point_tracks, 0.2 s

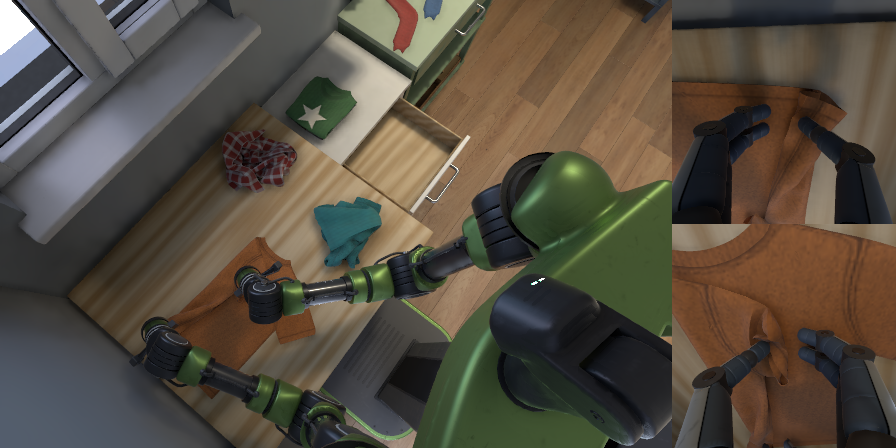R -213 175 1120, -6 27 96, 65 74 -16, 30, tips 0 -24 145, 12 23 147, -12 23 147. L -423 301 1076, -12 35 93, -70 -69 17, 30, tips 0 24 146, 12 -23 147, -12 -23 147. Base. Camera 1918, 3 -28 -96
0: (250.3, 282.1, 1.004)
1: (250.5, 280.7, 1.124)
2: (262.1, 294.9, 1.116)
3: (0.000, -0.024, 0.145)
4: (0.012, 0.023, 0.147)
5: (-0.012, 0.023, 0.147)
10: (159.4, 334.0, 0.964)
11: (166.1, 331.6, 1.080)
12: (178.3, 345.8, 1.071)
13: (0.000, 0.024, 0.146)
14: (0.012, -0.023, 0.147)
15: (-0.012, -0.023, 0.147)
base: (0.000, 0.000, 0.000)

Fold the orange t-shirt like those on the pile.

0: (247.1, 280.1, 1.004)
1: (251.7, 282.0, 1.124)
2: (263.2, 295.8, 1.111)
4: (0.012, 0.024, 0.146)
10: (156.2, 332.5, 0.964)
11: (167.2, 333.3, 1.080)
12: (178.8, 347.6, 1.066)
13: (0.000, 0.025, 0.146)
14: (0.012, -0.022, 0.147)
